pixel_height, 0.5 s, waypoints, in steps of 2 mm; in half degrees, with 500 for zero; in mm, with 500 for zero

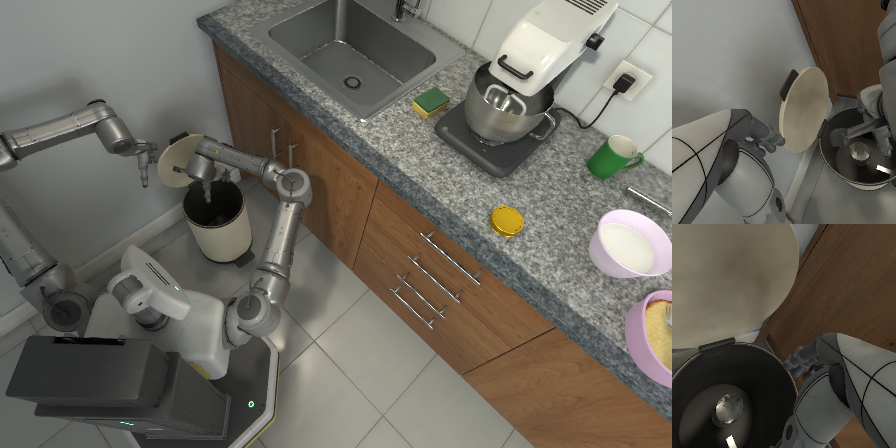R -358 1279 882, -8 98 -16, 27 17 95, 104, tips 9 -9 133, 25 112 135, 7 112 135, -11 113 131. L -516 1085 805, 5 97 -24, 17 -24 -96, 104, tips 9 10 133, 25 -112 135, 6 -113 135, -11 -113 132. Camera 1744, 7 86 50, 100 -8 0

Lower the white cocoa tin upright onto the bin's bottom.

R214187251499500500499t500500500i500500500m500500500r500500500 L149170330500500500500t500500500
